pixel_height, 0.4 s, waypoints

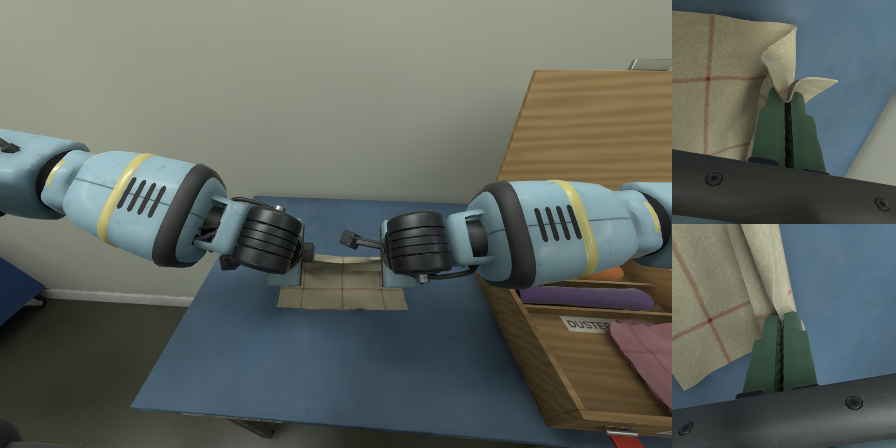R 107 378 307, 3 83 56, 1 -56 83, 3. L -83 376 308, 1 83 55, 2 -55 83, 2. Base. Head 5 42. Camera 448, 0 67 74, 100 0 0

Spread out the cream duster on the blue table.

R384278039515500499503 L296277042516500500502 B500500500 E500500
